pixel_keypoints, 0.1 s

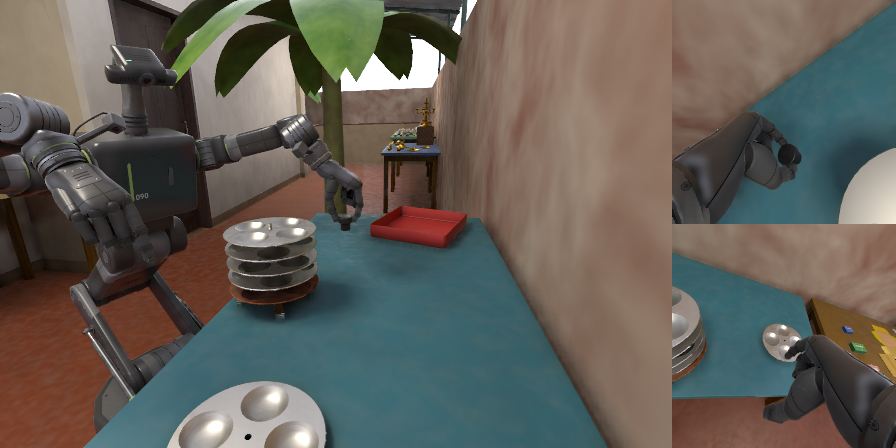R -314 36 547, 15 88 45, 81 15 -57, 56, tips 15 -2 124, 15 95 125, 6 44 74, -10 40 66, -22 39 59. L 23 -18 862, 2 95 30, -99 -1 11, 17, tips 15 -24 124, 15 -68 125, 6 -45 63, -10 -43 56, -22 -42 51. Base. Camera 407, -3 -95 -30

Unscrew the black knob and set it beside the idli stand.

R261425500285528498307541502t500500500i500499500m500500500r500500500l500500500 L522437536518509534526509533t502481495i503520494m500500500r500500500l500500500 B500500500
